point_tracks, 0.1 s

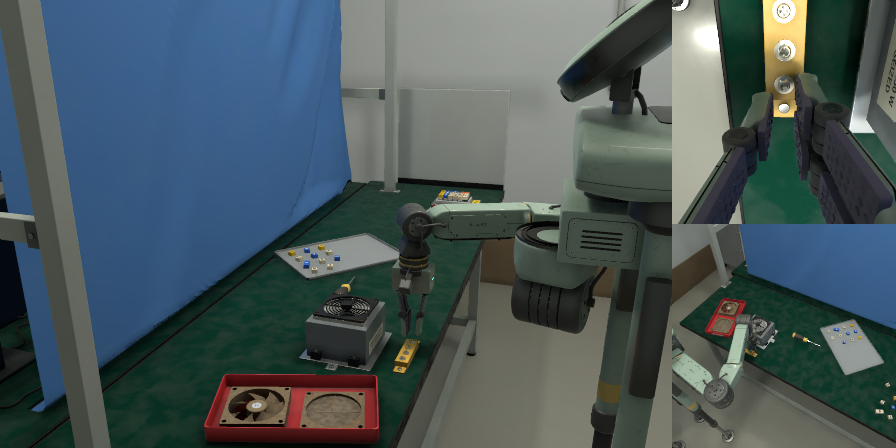R 171 229 1395, 2 95 31, -94 -9 34, 14. Base. Camera 712, -2 -95 -31
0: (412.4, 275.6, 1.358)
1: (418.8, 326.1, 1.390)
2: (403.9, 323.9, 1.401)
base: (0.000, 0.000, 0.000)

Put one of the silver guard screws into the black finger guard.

0: (412.5, 279.9, 1.361)
1: (418.2, 330.1, 1.393)
2: (404.8, 328.0, 1.404)
